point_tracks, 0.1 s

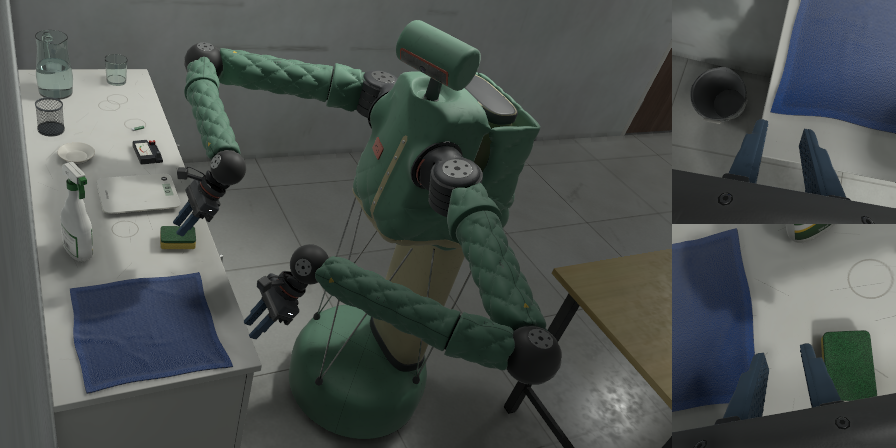R -404 5 1707, -65 70 29, -38 -63 68, 32. L -190 236 1503, -64 71 30, -38 -63 68, 32. Camera 1247, 19 -77 -61
0: (206.7, 192.0, 1.672)
1: (181.6, 231.5, 1.690)
2: (177.3, 218.8, 1.725)
10: (284.2, 290.5, 1.468)
11: (248.5, 317.8, 1.521)
12: (255.2, 334.5, 1.486)

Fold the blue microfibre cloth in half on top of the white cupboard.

0: (225.1, 210.3, 1.676)
1: (195.6, 247.6, 1.685)
2: (191.0, 234.5, 1.720)
10: (280.6, 296.3, 1.484)
11: (240.8, 321.2, 1.528)
12: (247.2, 338.0, 1.493)
